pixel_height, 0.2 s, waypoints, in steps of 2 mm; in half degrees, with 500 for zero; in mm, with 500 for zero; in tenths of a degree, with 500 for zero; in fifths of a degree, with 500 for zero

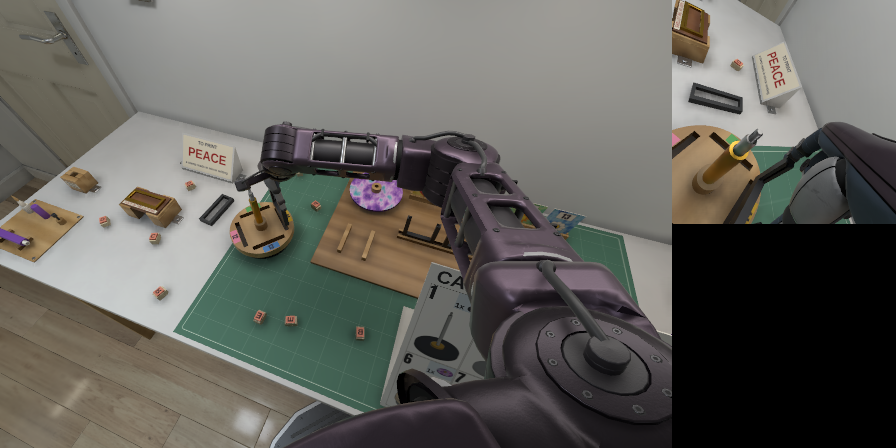R -133 497 444, 3 100 -5, -46 6 89, 51, tips 11 -4 105, 13 81 106, 5 38 52, -9 36 47, -18 35 43. Base. Head -26 54. Camera 1428, 0 81 59, 100 0 0

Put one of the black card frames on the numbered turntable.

R275194463500500500485t502512502i500489502m500500500r500500500l500500500 B500500500 E501500
